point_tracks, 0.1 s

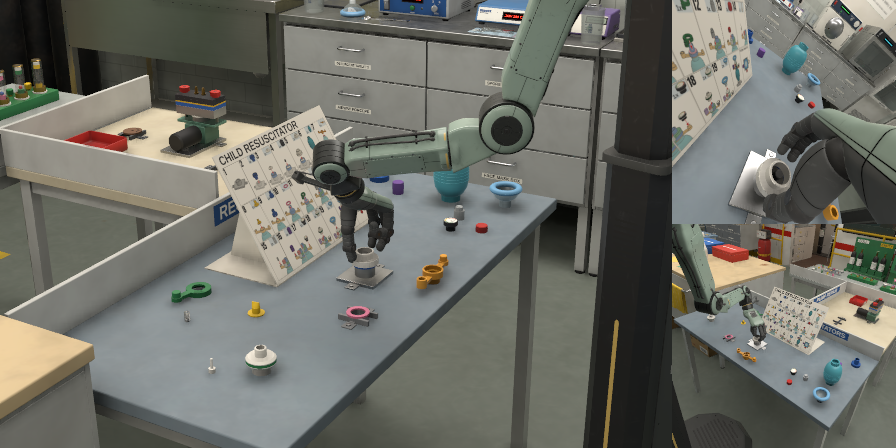R 60 50 2254, 2 92 39, 65 -30 69, 60, tips 19 16 149, 31 96 150, 8 96 150, -13 48 80. Base. Camera 994, -2 -92 -39
0: (362.9, 193.5, 2.207)
1: (351.1, 252.8, 2.226)
2: (375.2, 240.6, 2.282)
3: (0.019, 0.016, 0.149)
4: (0.031, 0.096, 0.150)
5: (0.008, 0.096, 0.150)
6: (-0.013, 0.048, 0.080)
base: (0.000, 0.000, 0.000)

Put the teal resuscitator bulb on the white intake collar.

0: (367.3, 178.1, 2.213)
1: (357.0, 237.0, 2.234)
2: (378.1, 226.0, 2.286)
3: (0.020, 0.024, 0.149)
4: (0.030, 0.092, 0.150)
5: (0.008, 0.092, 0.149)
6: (-0.013, 0.048, 0.079)
